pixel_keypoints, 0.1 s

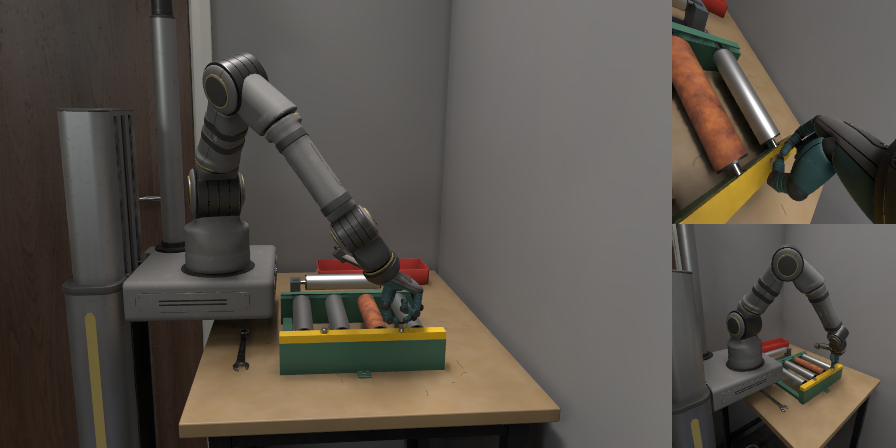R 120 182 976, -1 98 21, 92 -7 40, 3, tips 15 27 91, 15 49 92, 6 38 53. Base. Camera 465, 1 -98 -21

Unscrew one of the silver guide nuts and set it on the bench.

R567550493561647494569645492t501506497i501493496m500500500 B500500500
